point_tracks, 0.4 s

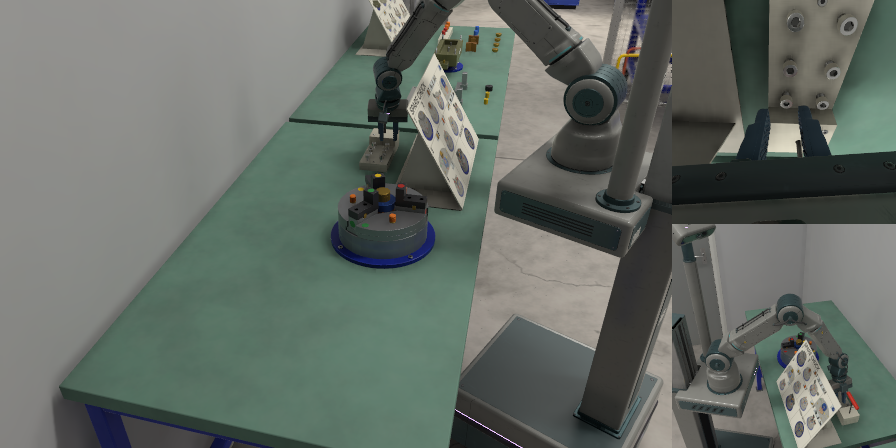R 153 -257 1787, 8 63 78, -99 -4 13, 28. Base. Camera 1679, -4 -84 -55
0: (387.0, 103.0, 1.694)
1: (395.7, 135.1, 1.784)
2: (379.2, 134.8, 1.790)
base: (0.000, 0.000, 0.000)

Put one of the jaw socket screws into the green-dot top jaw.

0: (386.0, 110.6, 1.707)
1: (394.7, 142.1, 1.797)
2: (378.4, 141.7, 1.803)
